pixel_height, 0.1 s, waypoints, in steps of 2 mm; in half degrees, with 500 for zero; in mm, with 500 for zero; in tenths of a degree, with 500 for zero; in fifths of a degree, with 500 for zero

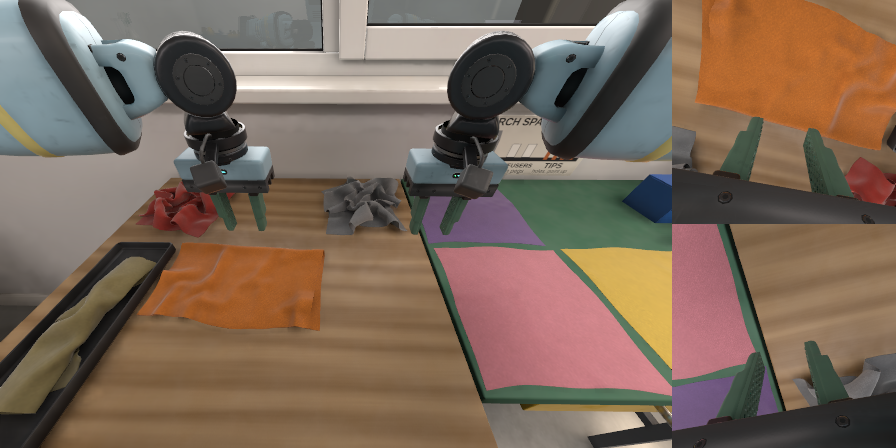R 154 254 278, -1 100 0, -100 -1 1, 40. L -149 254 288, -1 100 0, -100 -1 1, 40. Base. Head 0 42. Camera 1149, 0 67 74, 100 0 0

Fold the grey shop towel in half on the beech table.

R430225447499500500500 L245221447500500500500 B503492500 E501501
